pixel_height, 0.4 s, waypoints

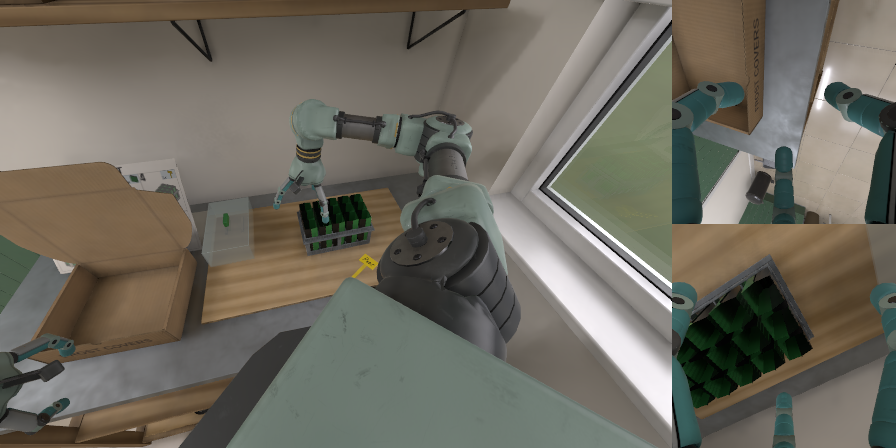R -85 485 517, -13 99 -4, -71 -6 70, 142, tips 0 -82 147, 70 41 146, -70 41 147. L -472 471 76, -16 95 28, 72 31 -63, 75, tips 0 46 147, 39 -23 147, -39 -23 147. Base. Head -57 48. Camera 687, 0 74 67, 100 0 0

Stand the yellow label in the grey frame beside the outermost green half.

R306202201500500499483t500513500i490494500m509495500 L043381216500500500501t500500500i500500500m500500500 B500500500 E500500
